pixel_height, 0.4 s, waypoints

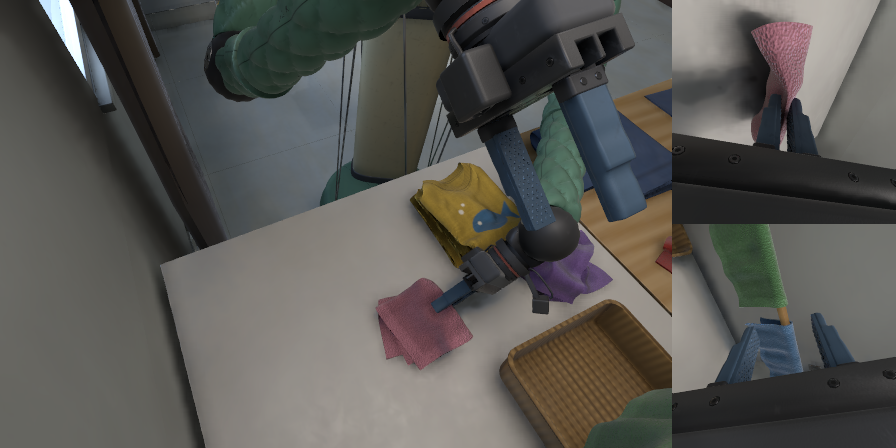R 158 199 151, 39 50 -77, 21 -87 -46, 56. L 200 644 262, -70 64 -32, -58 -77 -27, 8. Base. Camera 716, 2 83 56, 100 -2 0

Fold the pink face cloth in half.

R571204517500500500500 L452309114498500503499 B500500500
